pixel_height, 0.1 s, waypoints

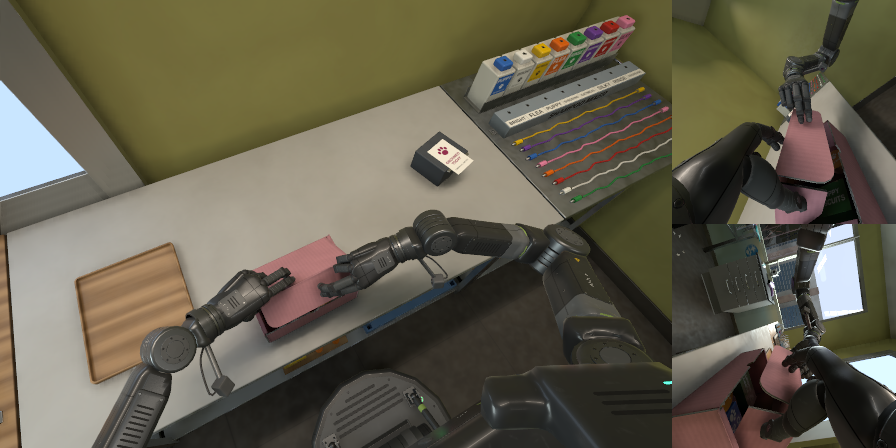R 33 712 276, -67 71 19, -58 -35 -74, 85, tips 16 -3 125, 24 99 126, 6 96 125, -9 41 62, -22 40 56. L -104 703 231, 29 85 44, -69 50 -52, 79, tips 16 -1 126, 22 -96 126, 6 -92 125, -10 -40 63, -21 -39 57. Base. Camera 859, 3 87 49, 100 -4 0

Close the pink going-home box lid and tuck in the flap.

R337275147500500500498t499502500i500499500m500498500r500500500l500500501 L271293156499500500499t499501499i501503500m500498500r500500498l500500498 B500500500
